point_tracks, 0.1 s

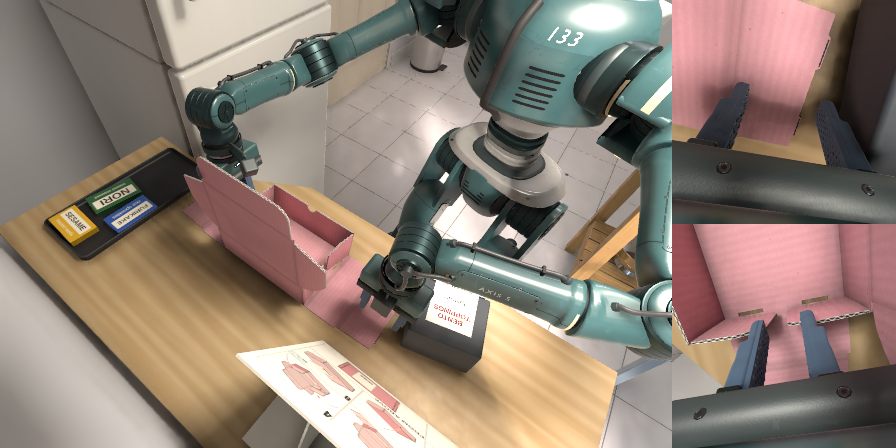R -186 -40 755, 9 71 70, -58 61 -54, 29. L 81 159 675, -13 59 79, 80 53 -27, 59. Base. Camera 647, 6 -63 -78
0: (225.6, 153.4, 0.671)
1: (251.6, 196.3, 0.769)
2: (234.3, 210.3, 0.742)
10: (397.5, 279.7, 0.580)
11: (398.8, 324.6, 0.664)
12: (362.1, 298.4, 0.686)
base: (0.000, 0.000, 0.000)

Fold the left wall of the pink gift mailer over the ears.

0: (225.9, 156.6, 0.677)
1: (252.2, 198.2, 0.775)
2: (234.6, 212.7, 0.749)
10: (395.4, 284.9, 0.592)
11: (397.3, 328.3, 0.677)
12: (361.0, 302.4, 0.698)
